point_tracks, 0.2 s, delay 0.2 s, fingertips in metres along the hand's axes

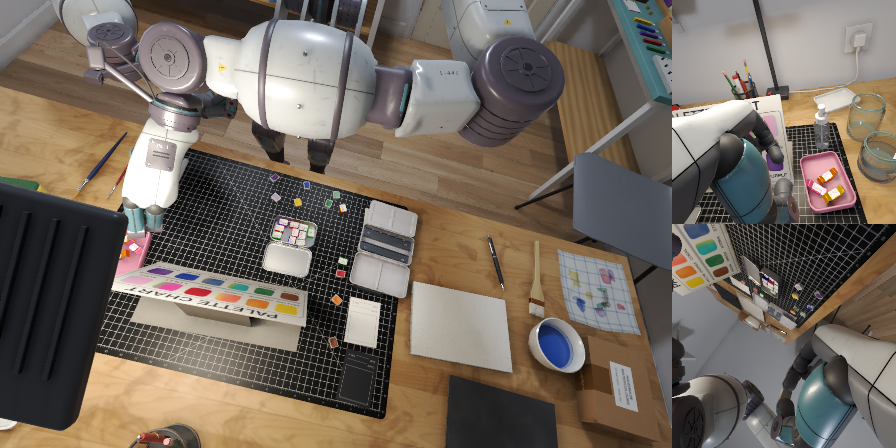R -197 -259 589, 83 -3 -56, 47 59 66, 4, tips 24 41 133, 27 74 135, 9 56 79. L -318 -22 546, -49 43 76, -11 -89 43, 11, tips 24 -36 133, 26 -80 135, 9 -54 92. Base. Camera 654, 17 -46 -87
0: (187.0, 95.8, 0.656)
1: (221.1, 73.4, 0.582)
2: (230.1, 85.0, 0.597)
3 thumb: (0.024, 0.041, 0.133)
4 index: (0.027, 0.074, 0.135)
5 middle: (0.009, 0.056, 0.079)
10: (148.2, 170.2, 0.455)
11: (145.1, 201.8, 0.552)
12: (142.4, 218.1, 0.539)
13 thumb: (0.024, -0.036, 0.133)
14 index: (0.026, -0.080, 0.135)
15 middle: (0.009, -0.054, 0.092)
base: (0.000, 0.000, 0.000)

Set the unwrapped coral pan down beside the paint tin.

0: (182.6, 113.1, 0.620)
1: (219.1, 92.4, 0.547)
2: (227.3, 102.3, 0.560)
3 thumb: (0.025, 0.047, 0.131)
4 index: (0.028, 0.068, 0.132)
10: (218.7, 143.3, 0.433)
11: (184.7, 169.1, 0.518)
12: (179.5, 185.5, 0.504)
15 middle: (0.009, -0.054, 0.093)
